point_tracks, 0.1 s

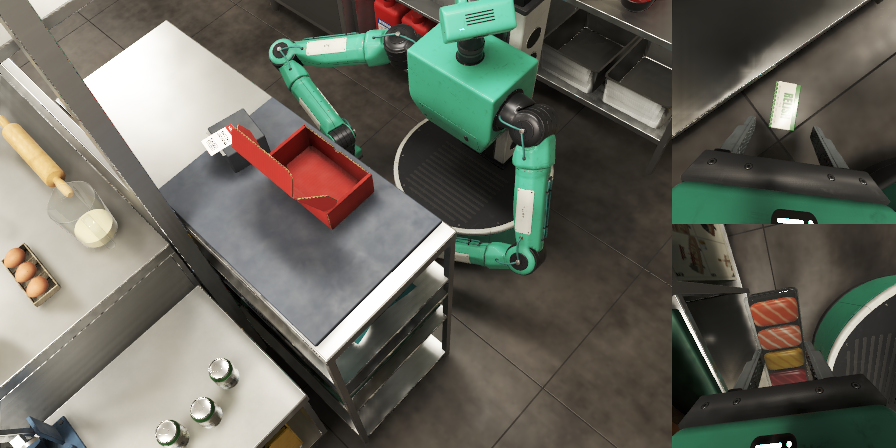R 47 -166 2131, 14 50 85, 71 -65 27, 58. L 238 171 2287, -28 50 82, 3 -85 53, 81. Base. Camera 2161, -14 -51 -85
0: (344.2, 154.1, 2.028)
1: (340.7, 182.1, 2.120)
2: (356.5, 167.8, 2.141)
10: (411.4, 254.5, 2.189)
11: (398.8, 257.3, 2.314)
12: (399.6, 281.6, 2.261)
base: (0.000, 0.000, 0.000)

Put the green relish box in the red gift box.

0: (344.2, 154.2, 2.028)
1: (341.2, 181.6, 2.120)
2: (356.0, 168.3, 2.140)
10: (410.3, 256.1, 2.198)
11: (397.8, 258.8, 2.323)
12: (398.6, 283.0, 2.270)
